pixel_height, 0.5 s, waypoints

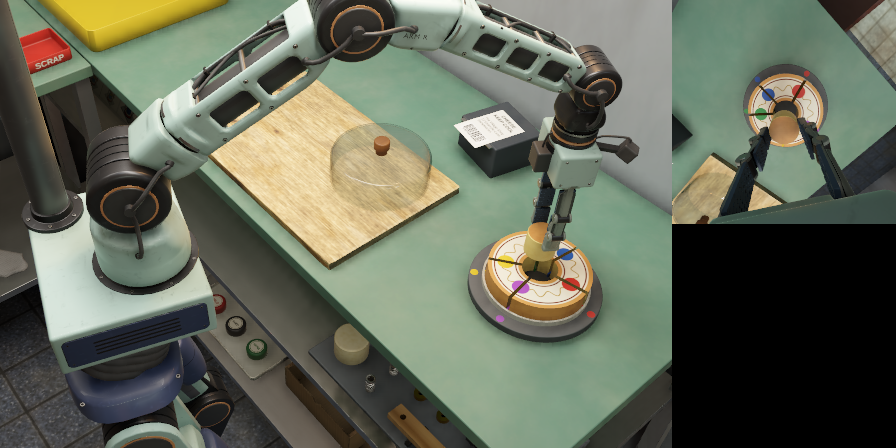R 345 903 894, 0 100 0, 10 0 -99, 49. Base. Camera 1054, 1 71 70, 100 -1 0

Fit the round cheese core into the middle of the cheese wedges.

R547239125500500499494 B500500500
